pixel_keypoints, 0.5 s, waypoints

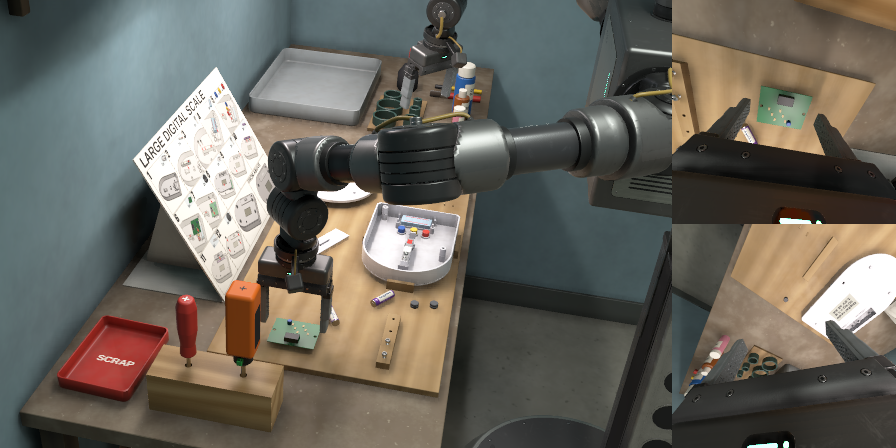R 194 -275 1838, -14 77 62, -79 29 -54, 110. L -68 155 1393, -5 85 53, -98 -16 16, 90. Base. Camera 936, 5 -84 -53

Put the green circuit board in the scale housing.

R600234500 L458556500424638500489654501 B500500500
